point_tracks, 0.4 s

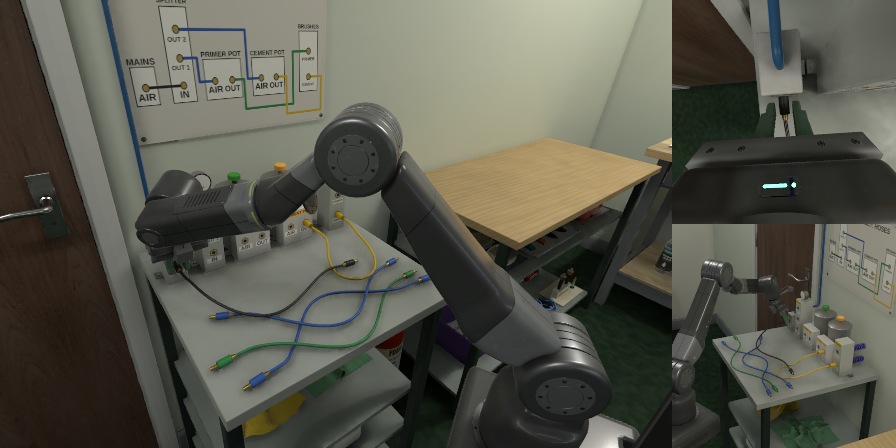R -344 92 841, -28 63 73, 80 -27 54, 23. Camera 1398, 4 -87 -48
0: (176.1, 231.6, 0.754)
1: (166.7, 268.5, 0.829)
2: (187.0, 262.0, 0.853)

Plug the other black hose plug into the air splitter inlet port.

0: (177.1, 221.6, 0.731)
1: (168.4, 260.1, 0.808)
2: (189.5, 254.1, 0.830)
